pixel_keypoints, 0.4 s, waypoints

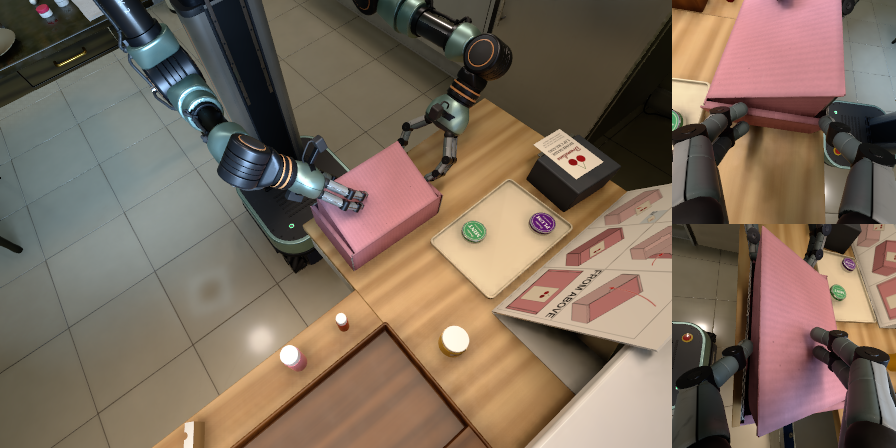R 27 -67 749, 76 15 64, 50 51 -71, 64, tips 0 -43 145, 12 36 146, -12 40 146. L 173 -136 796, -46 73 50, -64 -66 38, 78, tips 0 48 145, 12 -47 147, -12 -47 146. Base. Camera 731, -11 -48 -87

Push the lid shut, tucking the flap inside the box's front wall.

R464431511503440505522463509t500504500i500500500m500499500 L612336505561386506596430506t500501500i500497500m500500501 B500500500
